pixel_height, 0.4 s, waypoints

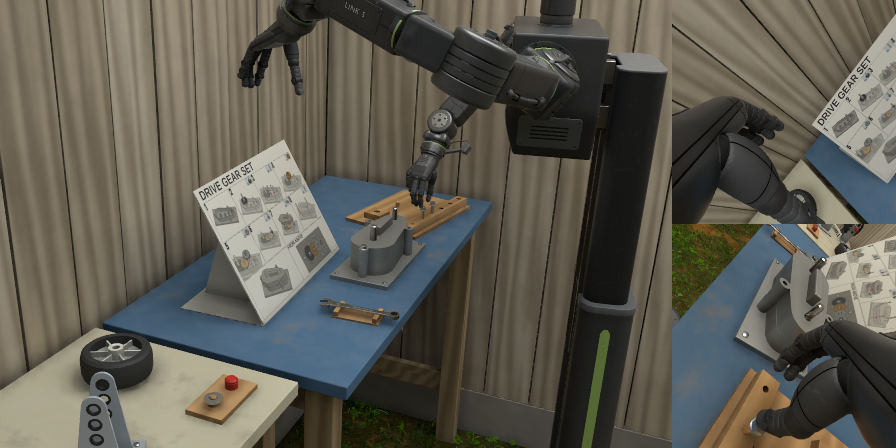R 242 690 1930, 0 100 0, -58 0 -81, 37, tips 12 15 105, 20 64 105, 5 64 105, -8 33 55, -18 33 50. L -94 278 1339, 0 100 0, 79 0 -61, 81, tips 13 10 103, 18 -89 104, 3 -90 105, -11 -90 102, -24 -88 86. Base. Camera 782, 1 37 93, 100 -2 0

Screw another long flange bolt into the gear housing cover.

R423198086500501500499t500500500i500500500m500499500r500500499l500500500 L275084503 B500500500
